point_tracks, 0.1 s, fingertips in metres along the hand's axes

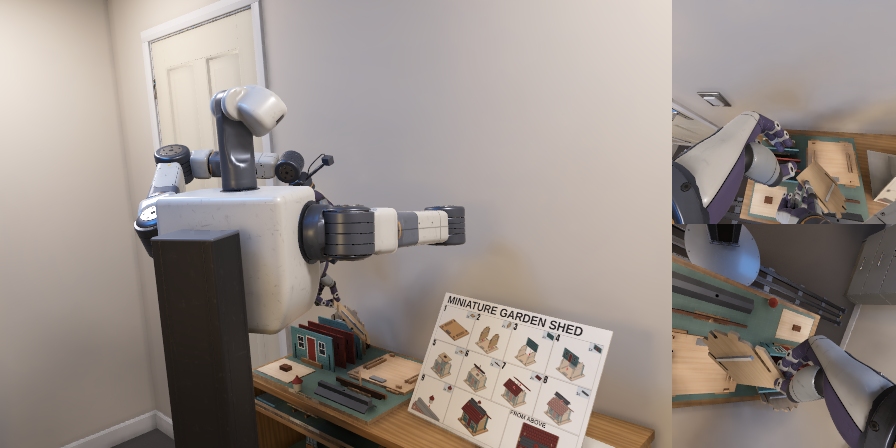R -5 207 1552, 57 61 55, -73 68 1, 0, tips 15 40 124, 24 55 126, 5 54 125, -10 43 56, -22 42 51. L -4 25 1589, 36 91 -20, -36 -6 -93, 22, tips 15 -28 125, 23 -65 126, 6 -65 125, -10 -40 66, -21 -39 60. Base. Camera 668, -7 -99 -15
0: (306.5, 274.5, 1.486)
1: (335.7, 296.7, 1.552)
2: (330.3, 301.7, 1.552)
3 thumb: (0.015, 0.040, 0.124)
4 index: (0.024, 0.055, 0.126)
5 middle: (0.005, 0.054, 0.125)
6 ring: (-0.010, 0.043, 0.056)
7 little: (-0.022, 0.042, 0.051)
10: (318.3, 192.9, 1.614)
11: (330.7, 231.4, 1.570)
12: (336.2, 232.2, 1.609)
13 thumb: (0.015, -0.028, 0.125)
14 index: (0.023, -0.065, 0.126)
15 middle: (0.006, -0.065, 0.125)
16 ring: (-0.010, -0.040, 0.066)
17 little: (-0.021, -0.039, 0.060)
base: (0.000, 0.000, 0.000)

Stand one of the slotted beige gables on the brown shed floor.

0: (307.0, 267.2, 1.490)
1: (335.1, 294.7, 1.545)
2: (329.0, 298.8, 1.547)
3 thumb: (0.018, 0.063, 0.113)
4 index: (0.021, 0.042, 0.120)
5 middle: (0.005, 0.044, 0.120)
6 ring: (-0.011, 0.043, 0.055)
10: (318.4, 192.9, 1.613)
11: (330.8, 231.5, 1.570)
12: (336.3, 232.2, 1.609)
15 middle: (0.006, -0.066, 0.125)
